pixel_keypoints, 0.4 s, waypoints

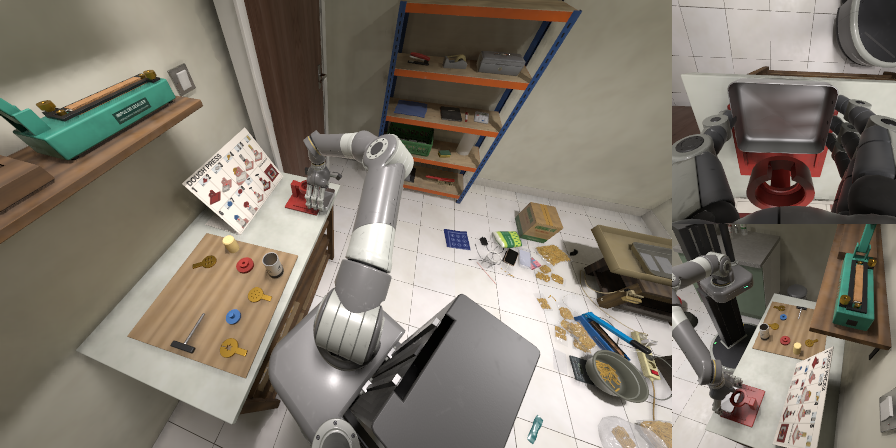R -73 -136 1087, 1 61 79, -32 75 -58, 126, tips 0 -78 176, 30 71 178, 0 71 178, -30 72 178. Base. Camera 1627, 0 -61 -79

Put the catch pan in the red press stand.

R474426511481442506472468514t500508501i500495501m500495501r500495501 B501500500
